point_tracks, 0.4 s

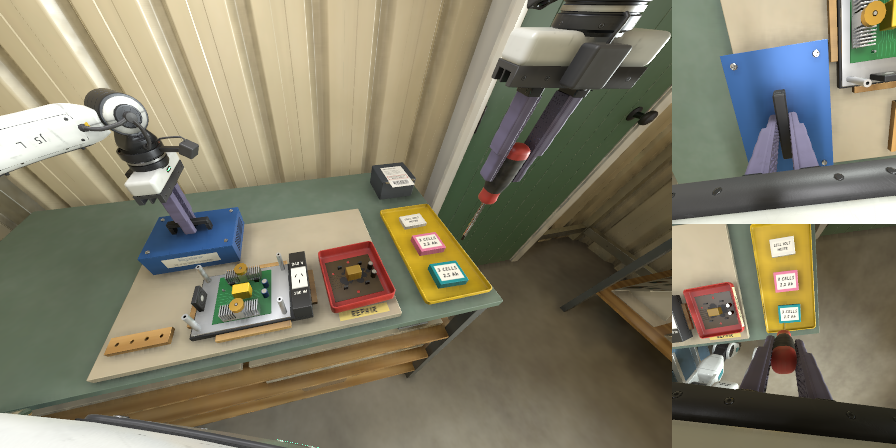R 257 -82 346, 0 71 71, 100 4 -4, 29. L -354 3 544, -1 71 71, 21 69 -69, 15. Base. Head 8 45. Camera 496, 0 -71 -71
0: (555.8, 80.1, 0.261)
1: (485.6, 169.7, 0.347)
2: (518.0, 170.6, 0.345)
10: (162.8, 182.8, 0.459)
11: (187.4, 229.3, 0.531)
12: (191.0, 219.1, 0.556)
base: (0.000, 0.000, 0.000)
head: (0.138, 0.787)

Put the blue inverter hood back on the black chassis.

0: (557.2, 79.5, 0.260)
1: (495.9, 169.7, 0.345)
2: (509.3, 170.1, 0.344)
10: (141.7, 150.2, 0.403)
11: (173.7, 204.6, 0.482)
12: (176.3, 198.8, 0.495)
